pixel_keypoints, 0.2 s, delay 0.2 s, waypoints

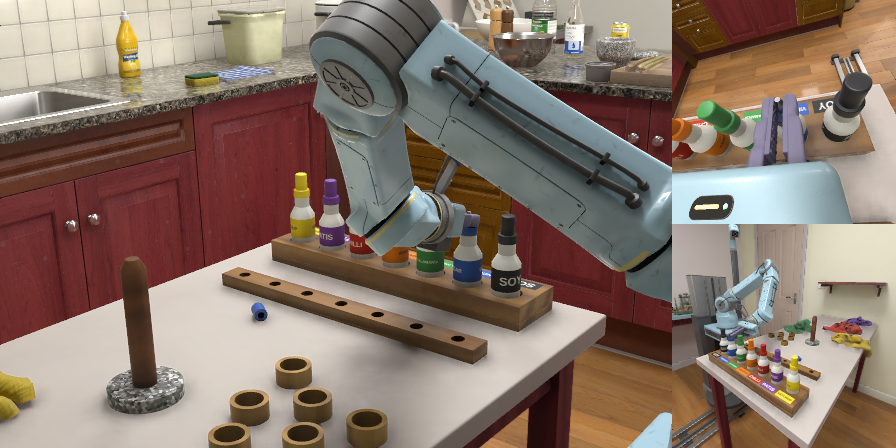R 184 -6 1210, 63 3 77, 76 19 -63, 6. Camera 506, -3 -95 -31

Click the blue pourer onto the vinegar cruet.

R582487500618488503642495497
